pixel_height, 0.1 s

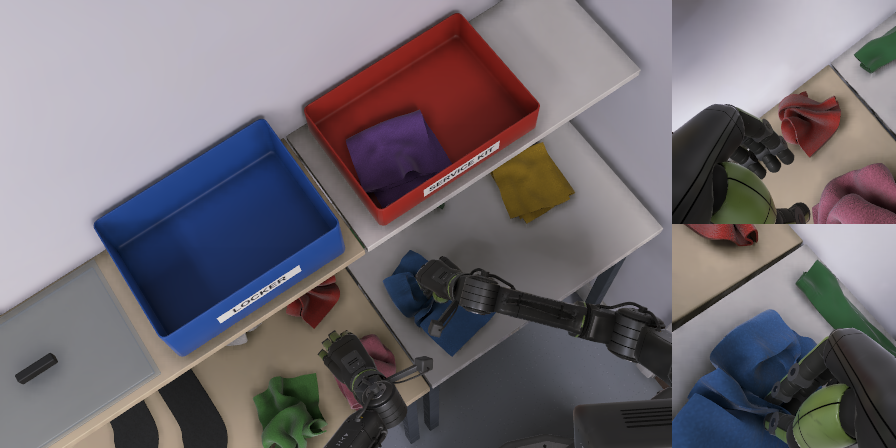R 19 1915 600, -1 100 1, -70 -1 71, 1, tips 15 35 125, 22 50 126, 3 51 125, -13 48 122, -28 49 109. L -141 1789 440, -12 98 17, 53 21 -82, 36, tips 15 -21 124, 21 -72 125, 4 -73 125, -12 -73 121, -28 -75 109. Base. Camera 1932, -9 92 37, 100 10 0

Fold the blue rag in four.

R432293013500500500499t504533485i497482491m501490496r500499500l500500500 L351355143500500500501t500500500m500500500r500500500l500500500 B500500500
